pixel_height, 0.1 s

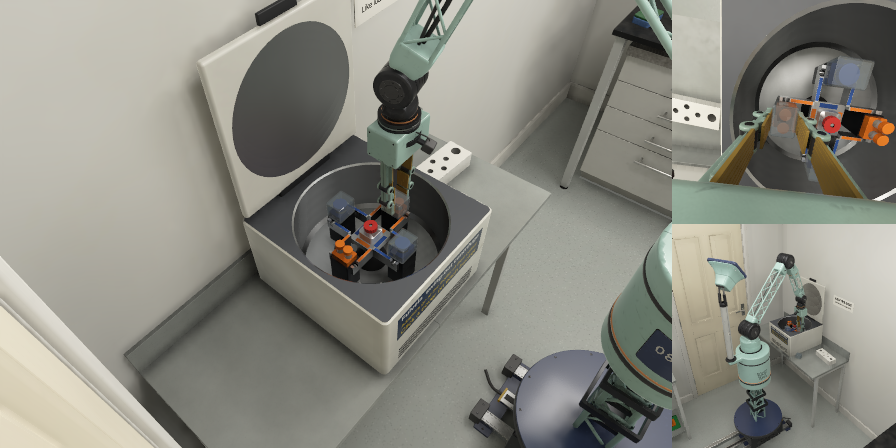R 85 933 854, -1 100 0, -67 0 -75, 43. Base. Camera 1167, -5 77 64, 100 6 0

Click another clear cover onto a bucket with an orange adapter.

R394198233500500500491
